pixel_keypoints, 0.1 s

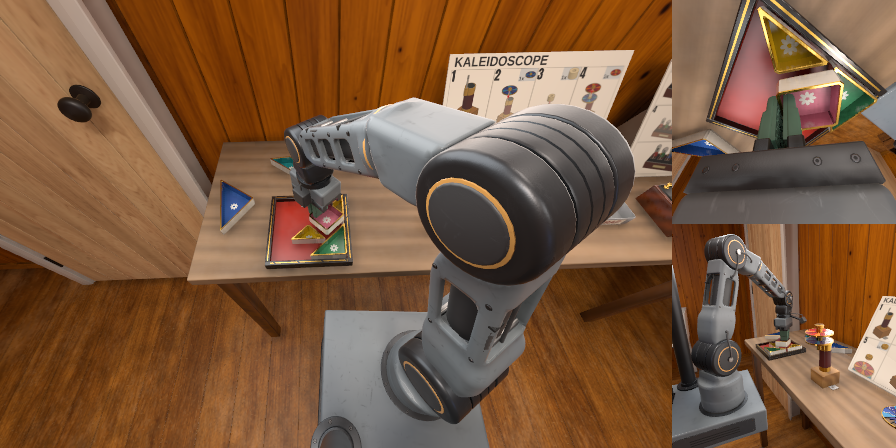R -41 -37 619, 1 54 84, 72 58 -38, 4. Base. Head 1 57. Camera 568, 0 -54 -84

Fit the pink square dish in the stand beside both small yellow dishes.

R477421509479473505484478509 B500500500
